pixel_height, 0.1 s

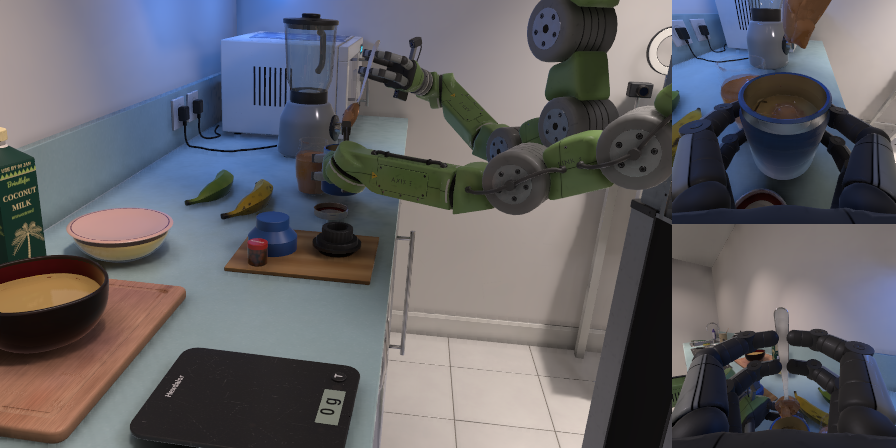R 75 135 1378, -74 -31 -60, -63 3 77, 7, tips 18 -12 130, 18 11 130, -18 10 131, -18 -10 131. L 27 359 1338, -5 27 96, 100 0 6, 76, tips 19 46 146, 18 -46 146, -18 -47 147, -18 48 147. Base. Camera 437, 1 34 94, 100 -4 0

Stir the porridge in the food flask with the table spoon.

R367085251500500500493t500502499i500494496m500497498r500505496 L341167079500500500485t500469495i500548486m500548487r500451487 B500500500
